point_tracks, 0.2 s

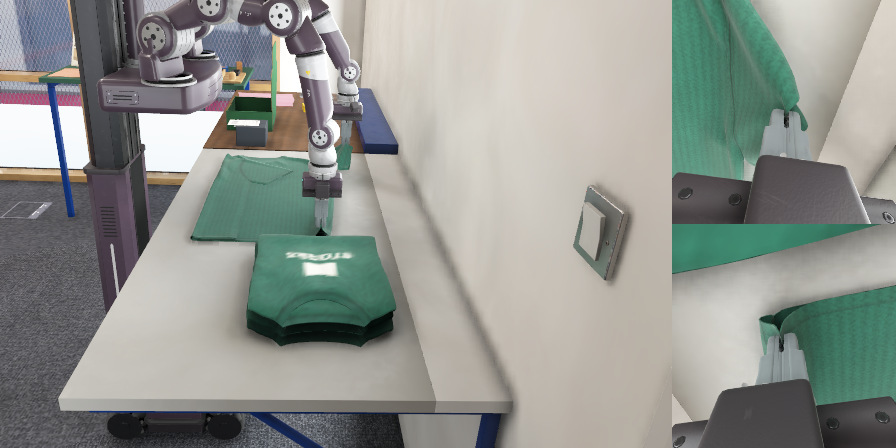R -38 -7 1418, -4 91 41, -100 -2 -5, 3. L 31 -270 1846, -5 91 41, 100 2 6, 3. Base. Camera 632, 5 -91 -41
0: (321.5, 174.7, 1.368)
1: (324.4, 220.3, 1.419)
2: (315.3, 220.1, 1.417)
10: (346.4, 103.1, 1.796)
11: (347.9, 140.0, 1.846)
12: (341.0, 139.8, 1.845)
base: (0.000, 0.000, 0.000)

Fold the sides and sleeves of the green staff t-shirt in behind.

0: (319.8, 171.5, 1.365)
1: (323.3, 217.3, 1.415)
2: (313.0, 217.1, 1.414)
10: (341.7, 97.4, 1.789)
11: (343.5, 134.7, 1.839)
12: (336.0, 134.4, 1.837)
